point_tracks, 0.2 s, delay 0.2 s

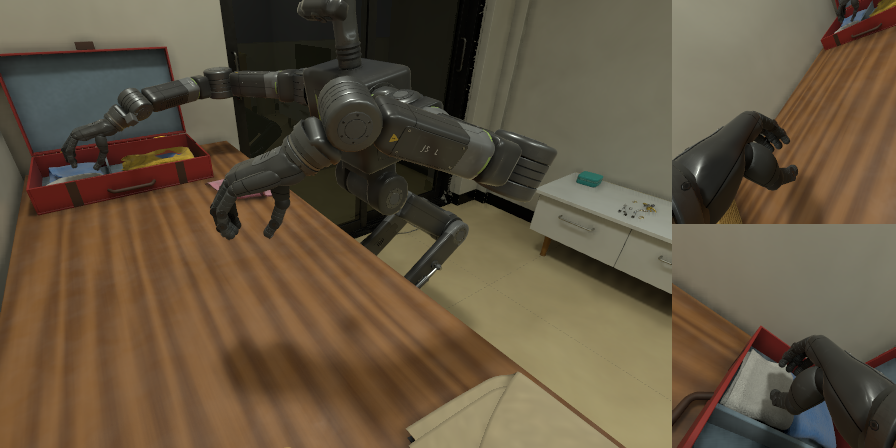R -713 -169 1041, -31 90 30, -79 -6 -61, 36, tips 15 21 124, 21 73 125, 4 72 125, -12 73 122, -27 75 109. L -125 3 546, -20 84 50, 98 19 7, 34, tips 15 -22 124, 21 -71 126, 4 -71 125, -13 -72 122, -28 -74 109. Base. Camera 471, 0 -86 -51
0: (89.0, 121.9, 1.005)
1: (96.4, 165.0, 1.058)
2: (72.5, 161.9, 1.024)
3: (0.015, 0.021, 0.124)
4: (0.021, 0.073, 0.125)
5: (0.004, 0.072, 0.125)
6: (-0.012, 0.073, 0.122)
7: (-0.027, 0.075, 0.109)
10: (258.8, 149.5, 0.486)
11: (269.1, 228.7, 0.548)
12: (232.9, 221.9, 0.544)
13: (0.015, -0.022, 0.124)
14: (0.021, -0.071, 0.126)
15: (0.004, -0.071, 0.125)
16: (-0.013, -0.072, 0.122)
17: (-0.028, -0.074, 0.109)
base: (0.000, 0.000, 0.000)

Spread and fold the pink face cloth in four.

0: (83.6, 97.8, 0.983)
1: (97.9, 142.6, 1.044)
2: (73.6, 141.1, 1.012)
6: (-0.013, 0.073, 0.122)
7: (-0.028, 0.075, 0.110)
10: (258.7, 149.6, 0.485)
11: (269.0, 228.8, 0.548)
12: (232.9, 221.9, 0.544)
14: (0.021, -0.072, 0.126)
15: (0.004, -0.071, 0.126)
16: (-0.012, -0.071, 0.122)
17: (-0.027, -0.074, 0.109)
